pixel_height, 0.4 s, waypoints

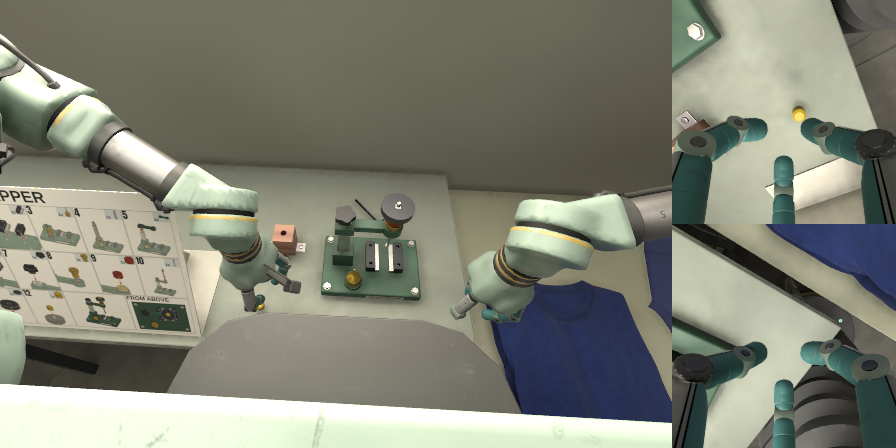R 242 540 188, -1 100 0, -7 0 -100, 34, tips 0 -25 147, 22 12 147, -21 12 147. L -140 556 233, 0 100 2, -6 2 -100, 33, tips 0 25 146, 21 -12 146, -21 -13 147. Base. Head 3 56. Camera 648, 0 83 56, 100 0 0

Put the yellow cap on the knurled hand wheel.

R472304108500500500501i500500500m500501500 L254296048499500500501t500500500i500500500m500500500
